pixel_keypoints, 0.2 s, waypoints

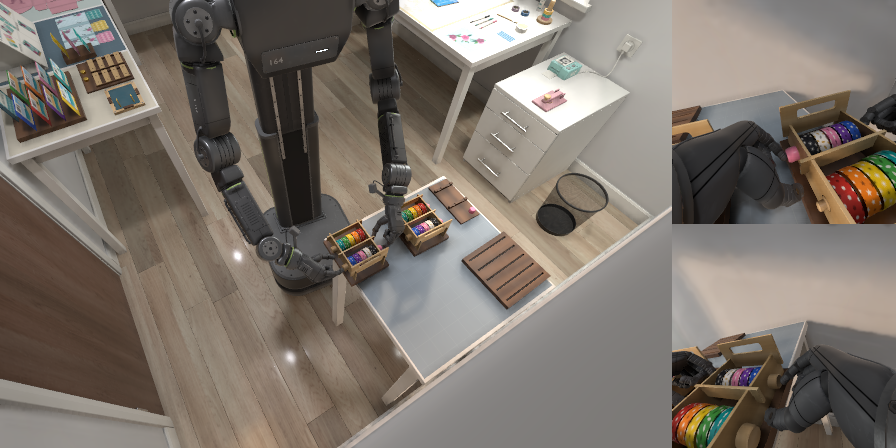R 1 117 1047, 75 -9 66, 49 74 -46, 21, tips 12 16 104, 12 62 106, 6 36 62, -8 34 56, -18 33 50. L 131 50 1089, -49 69 53, -51 -73 46, 21, tips 13 -16 104, 12 -62 105, 5 -37 62, -8 -34 55, -18 -33 50. Base. Camera 986, 1 -54 -84

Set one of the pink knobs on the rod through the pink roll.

R466571499495548502504568498t500500500i504503501m500500499r500500500l500501500 L566481502539516500545528503t500500500i506504500m500500500r500500499l500500500 B500500500
